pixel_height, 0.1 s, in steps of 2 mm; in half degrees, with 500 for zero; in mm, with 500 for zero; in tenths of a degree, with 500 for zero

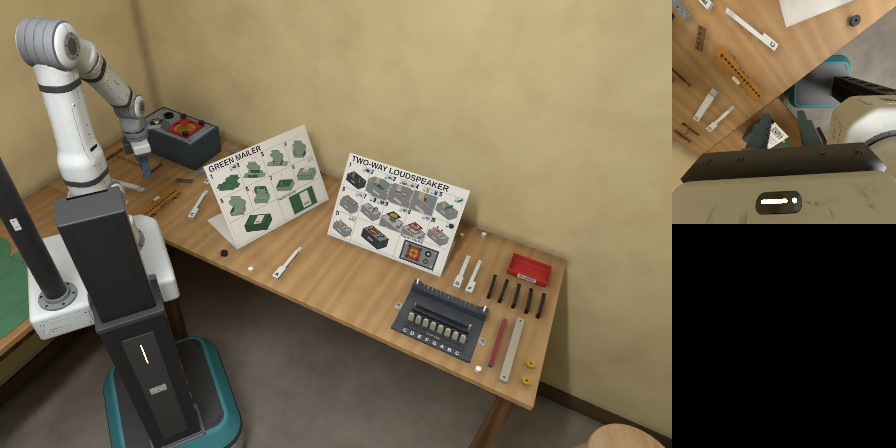R -554 945 1238, -1 100 0, 49 0 -87, 37. Base. Camera 2012, 3 68 73, 100 -5 0

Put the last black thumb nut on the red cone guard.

R163173530499492499500 B500500500
